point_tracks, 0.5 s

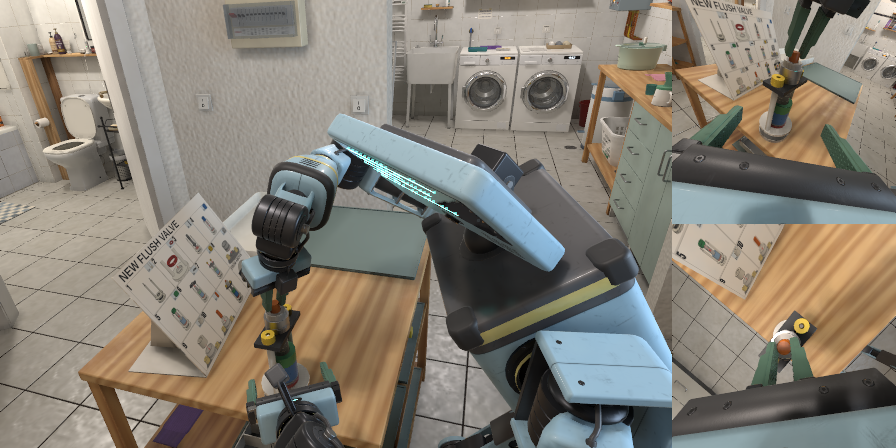R -116 144 833, -14 72 68, 82 -30 49, 19. L -78 258 740, -22 -15 96, 96 -18 19, 110. Base. Camera 1553, -6 -88 -47
0: (276.5, 257.5, 0.751)
1: (263.9, 304.0, 0.824)
2: (282.1, 296.0, 0.843)
10: (298.4, 419.9, 0.624)
11: (326.1, 368.7, 0.752)
12: (249.0, 388.0, 0.727)
base: (0.000, 0.000, 0.000)

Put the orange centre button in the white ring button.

0: (277.0, 261.1, 0.754)
1: (266.9, 306.0, 0.829)
2: (280.1, 300.1, 0.843)
